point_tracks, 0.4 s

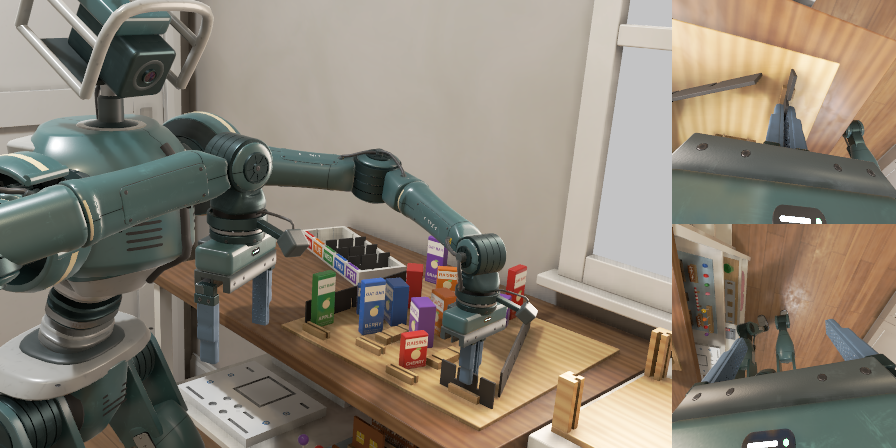R -119 130 945, -4 96 29, -39 25 -88, 110. L 217 246 1286, -4 96 29, -73 17 -66, 4. Base. Camera 647, 4 -96 -29
0: (236.4, 236.0, 0.910)
1: (261.3, 312.1, 1.002)
2: (206.4, 352.7, 0.887)
10: (474.9, 305.7, 1.251)
11: (463.4, 375.9, 1.278)
12: (472.4, 371.5, 1.294)
base: (0.000, 0.000, 0.000)

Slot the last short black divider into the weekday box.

10: (476.1, 298.1, 1.247)
11: (465.4, 368.3, 1.276)
12: (473.0, 364.7, 1.289)
